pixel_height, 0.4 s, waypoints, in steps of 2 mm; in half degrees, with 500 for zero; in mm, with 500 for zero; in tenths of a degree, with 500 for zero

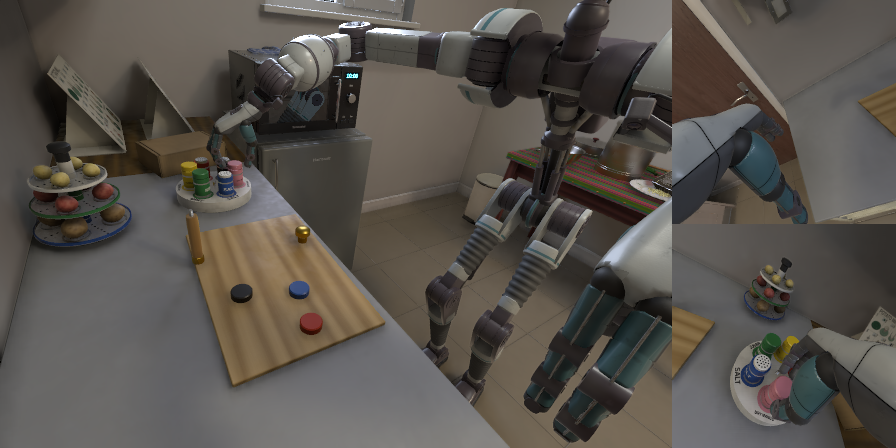R -258 382 907, 0 100 0, -97 0 -24, 48, tips 21 23 154, 30 92 155, 6 92 154. L 246 232 185, 0 100 0, 79 0 62, 119, tips 22 14 152, 30 -130 154, 6 -130 154. Base. Camera 1311, 5 53 85, 100 -10 0

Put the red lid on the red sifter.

R237158478500495500504t500497499i500503500m500503500 L585355539 B500500500
